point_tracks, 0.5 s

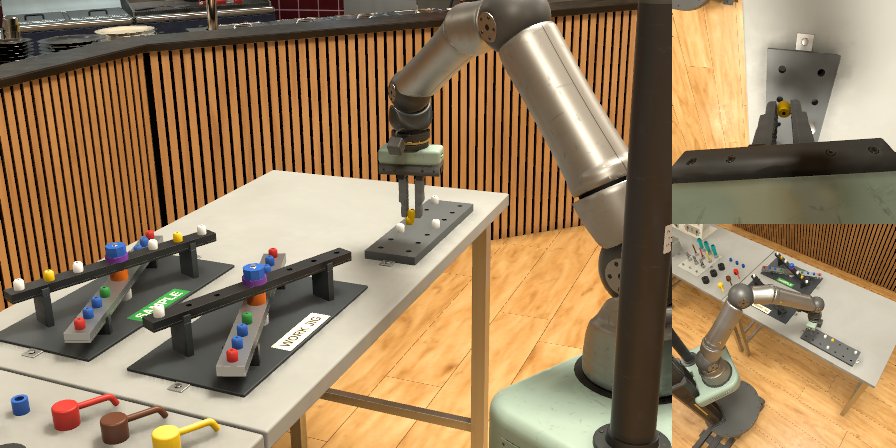R 140 -25 1689, 4 94 33, -96 -6 28, 15. Base. Camera 1422, -4 -94 -33
0: (410.0, 146.1, 1.649)
1: (420.1, 209.8, 1.684)
2: (401.7, 208.8, 1.693)
base: (0.000, 0.000, 0.000)

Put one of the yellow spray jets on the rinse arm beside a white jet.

0: (366.4, 144.1, 1.563)
1: (374.2, 211.0, 1.600)
2: (363.2, 210.4, 1.606)
